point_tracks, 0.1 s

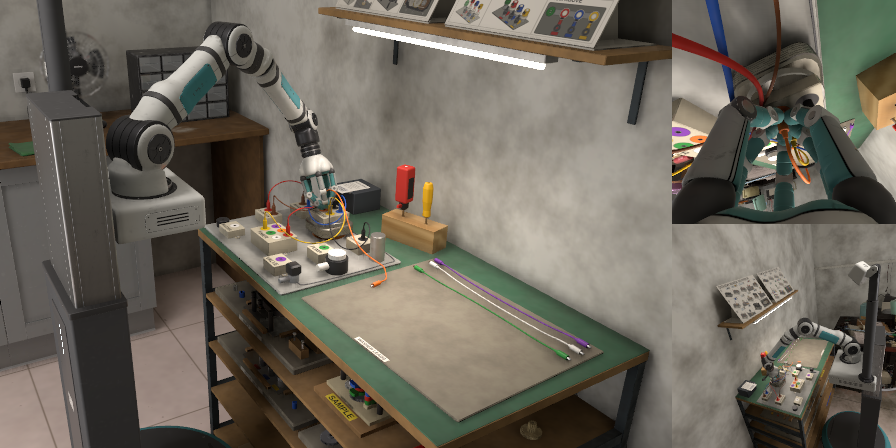R -34 -59 2019, 25 97 5, 67 -13 -73, 4, tips 0 -14 142, 10 -2 145, 5 7 144, -5 7 144, -11 -1 146. Base. Camera 817, 2 -92 -38
0: (313.5, 164.5, 2.012)
1: (320.9, 204.1, 2.028)
2: (326.2, 202.8, 2.010)
3: (0.000, -0.014, 0.142)
4: (0.010, -0.002, 0.145)
5: (0.005, 0.007, 0.144)
6: (-0.005, 0.007, 0.144)
7: (-0.011, -0.001, 0.146)
base: (0.000, 0.000, 0.000)

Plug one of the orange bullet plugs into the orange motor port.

0: (313.8, 164.0, 2.012)
1: (318.0, 204.4, 2.038)
2: (330.0, 201.5, 1.998)
3: (0.000, 0.012, 0.123)
4: (-0.031, 0.010, 0.101)
5: (-0.019, -0.027, 0.101)
6: (0.018, -0.025, 0.104)
7: (0.032, 0.010, 0.101)
